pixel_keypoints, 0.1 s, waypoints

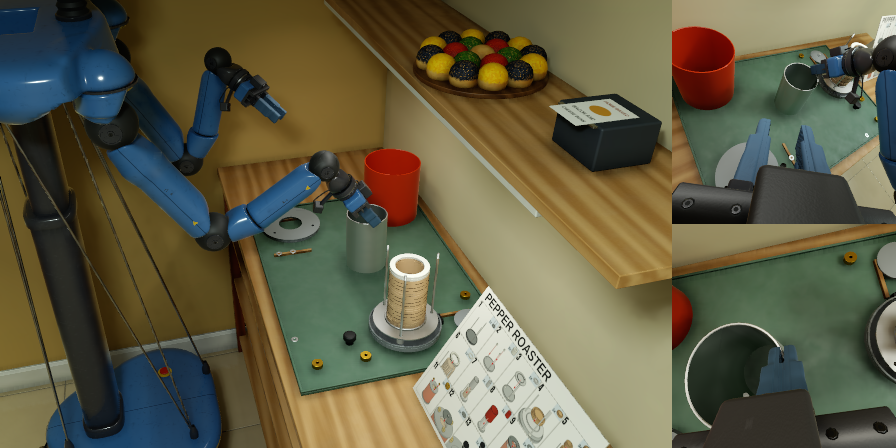R 99 -10 1783, 57 59 57, 26 53 -81, 3. L -161 -300 1878, 74 67 -2, -37 39 -84, 28. Base. Camera 1156, 1 -84 -55

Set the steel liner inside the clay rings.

R515437482539479481541482485 L409292499437340500445333500 B500500500
